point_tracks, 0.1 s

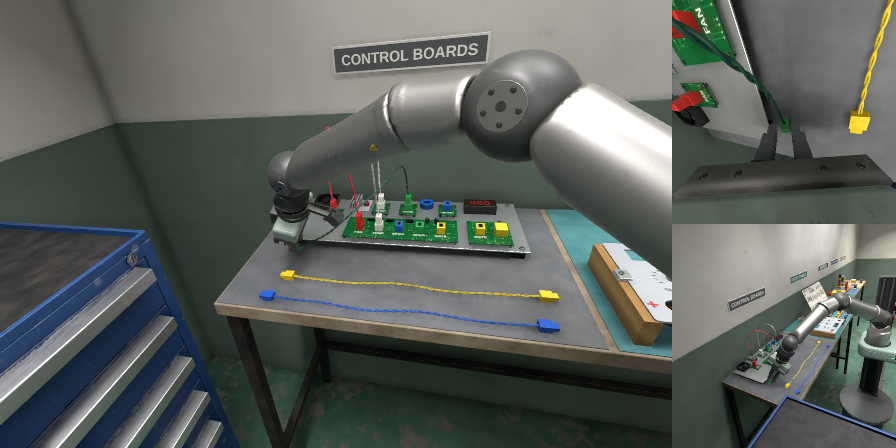R -90 40 770, -6 56 83, -27 79 -55, 20. Base. Camera 438, -10 -86 -49
0: (292.3, 209.2, 0.671)
1: (297.7, 233.8, 0.781)
2: (291.8, 248.4, 0.759)
base: (0.000, 0.000, 0.000)

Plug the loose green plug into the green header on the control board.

0: (292.3, 211.5, 0.676)
1: (297.7, 235.7, 0.786)
2: (291.8, 250.2, 0.764)
